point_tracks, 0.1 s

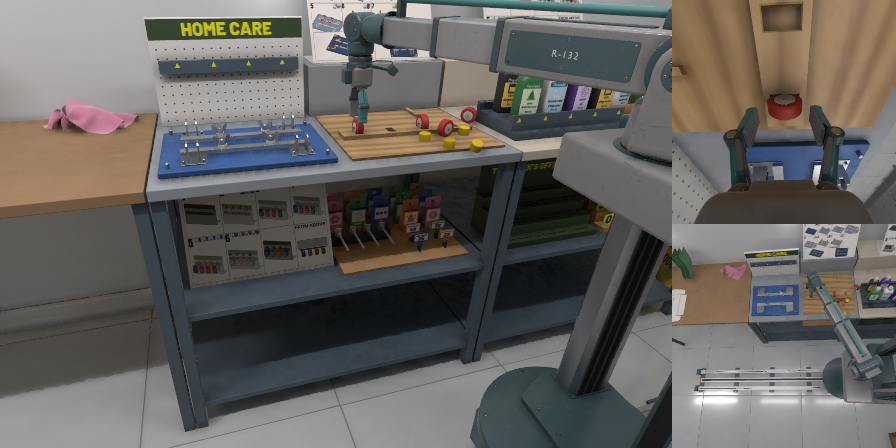R 62 -302 1235, -1 87 49, 28 47 -84, 65. Base. Camera 1202, 1 -87 -49
0: (358.9, 70.0, 1.177)
1: (352.4, 110.8, 1.271)
2: (362.1, 119.0, 1.200)
base: (0.000, 0.000, 0.000)

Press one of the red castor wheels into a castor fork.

0: (358.7, 78.2, 1.186)
1: (352.4, 118.1, 1.280)
2: (361.8, 126.7, 1.209)
